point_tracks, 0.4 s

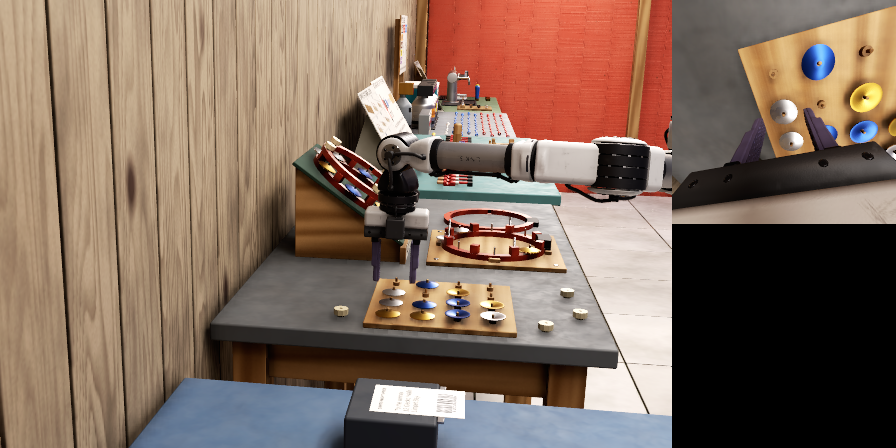R 106 92 1511, -2 97 24, 99 6 -14, 54. Base. Camera 490, 1 -97 -23
0: (396.2, 209.0, 1.483)
1: (373.2, 272.4, 1.517)
2: (414.2, 275.1, 1.506)
base: (0.000, 0.000, 0.000)

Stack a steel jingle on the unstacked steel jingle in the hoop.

0: (395.6, 221.5, 1.488)
1: (372.7, 284.4, 1.522)
2: (413.5, 287.1, 1.512)
